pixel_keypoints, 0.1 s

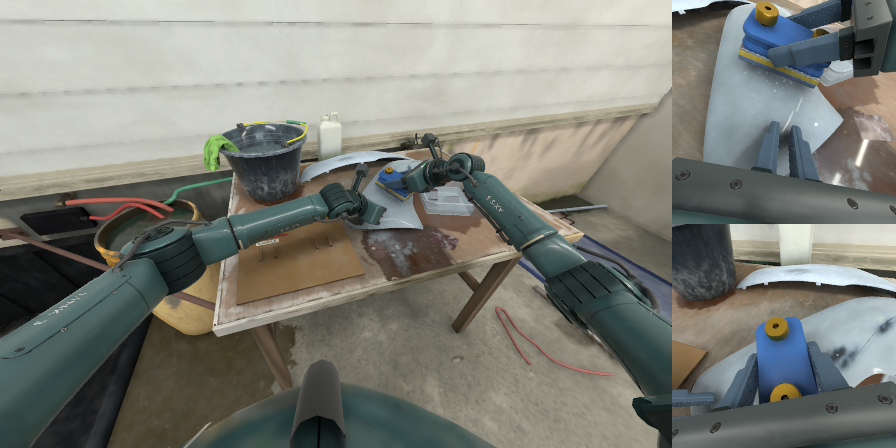R 179 -133 678, -52 -4 85, 73 -53 42, 55. L 118 -39 638, 57 4 82, 72 45 -53, 13. Base. Camera 435, 0 -77 -64

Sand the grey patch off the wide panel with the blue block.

R588436483547451493559437483 L519475513543486515537481508 B500500500
